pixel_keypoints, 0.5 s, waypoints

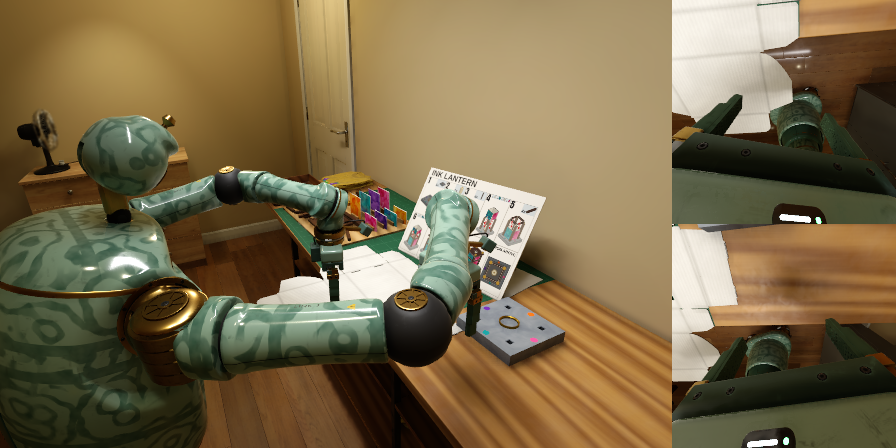R 214 175 821, 5 92 38, 56 29 -78, 110. L -7 148 985, 5 92 39, 8 38 -92, 110. Base. Camera 660, -6 -92 -39

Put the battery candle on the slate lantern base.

R611551501 L493523501 B549566525
